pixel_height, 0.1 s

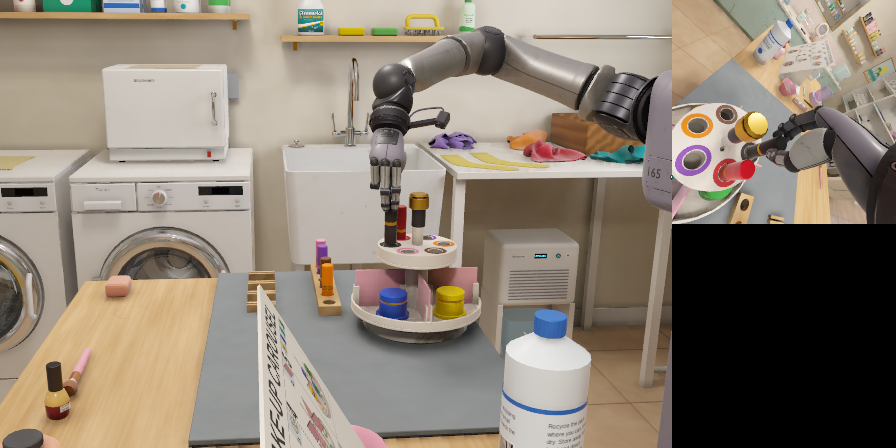R 88 270 1150, -2 100 -2, -18 -3 -98, 13, tips 13 26 104, 20 53 105, 6 52 105, -8 36 47. Base. Camera 486, 0 26 97, 100 -1 0

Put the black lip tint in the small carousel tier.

R390206208500500500487t501510497i499496499m500494498r500499501 B500500500
